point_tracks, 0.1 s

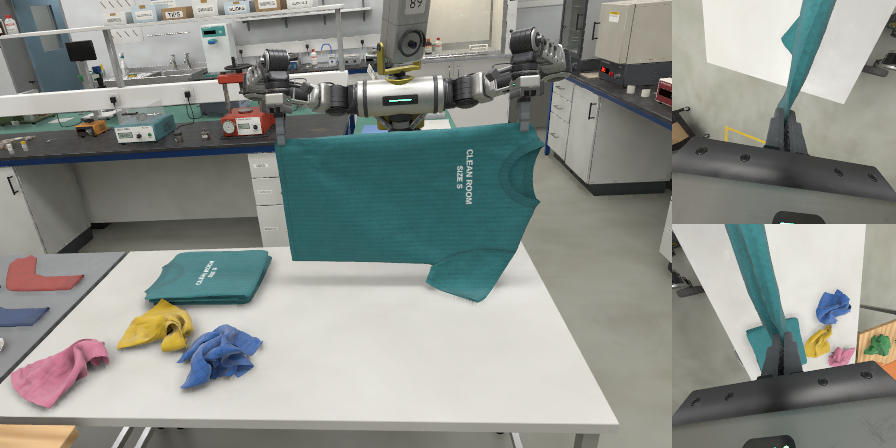R -147 -226 1323, 6 98 17, -11 18 -98, 3. L 480 -248 1246, 6 98 17, 11 -18 98, 4. Base. Camera 1571, -8 -90 -42
0: (277.5, 94.5, 1.302)
1: (281.9, 139.9, 1.334)
2: (280.0, 140.0, 1.311)
10: (523.2, 77.5, 1.226)
11: (521.5, 126.1, 1.258)
12: (524.0, 125.9, 1.234)
base: (0.000, 0.000, 0.000)

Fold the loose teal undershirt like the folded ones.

0: (278.2, 84.8, 1.313)
1: (281.7, 130.2, 1.337)
2: (280.0, 129.7, 1.316)
10: (521.5, 67.2, 1.235)
11: (521.1, 115.7, 1.259)
12: (523.2, 114.9, 1.239)
